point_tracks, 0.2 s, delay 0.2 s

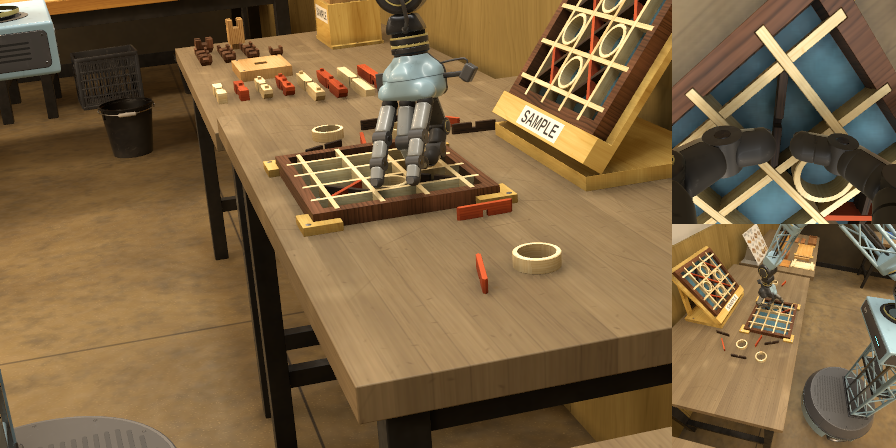R 144 -94 1615, 15 97 20, -49 25 -83, 9, tips 0 -18 158, 30 112 167, 0 14 160, -30 112 167. Camera 508, -9 -94 -34
0: (415.1, 88.5, 1.590)
1: (429.5, 161.8, 1.627)
2: (421.7, 165.6, 1.602)
3: (0.000, -0.018, 0.158)
4: (0.030, 0.112, 0.167)
5: (0.000, 0.014, 0.160)
6: (-0.030, 0.112, 0.167)

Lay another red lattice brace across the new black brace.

0: (440.0, 85.9, 1.507)
1: (449.2, 162.0, 1.555)
2: (448.3, 167.1, 1.524)
3: (0.000, -0.019, 0.158)
4: (0.030, 0.124, 0.158)
5: (0.000, 0.017, 0.160)
6: (-0.030, 0.123, 0.158)
